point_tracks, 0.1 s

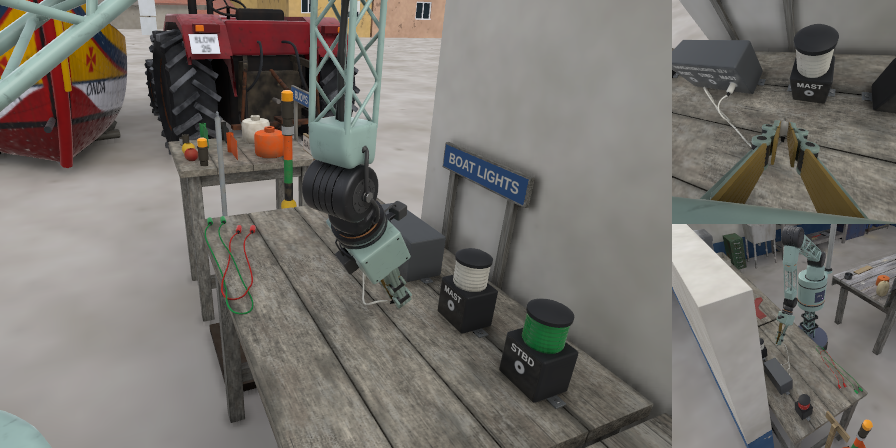R 124 139 938, 35 57 75, 49 57 -66, 14. Camera 599, 3 -91 -42
0: (380.2, 262.0, 0.848)
1: (391.7, 286.4, 0.949)
2: (401.5, 297.8, 0.926)

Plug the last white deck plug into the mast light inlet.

0: (396.1, 270.1, 0.850)
1: (414.0, 298.7, 0.938)
2: (419.3, 305.3, 0.923)
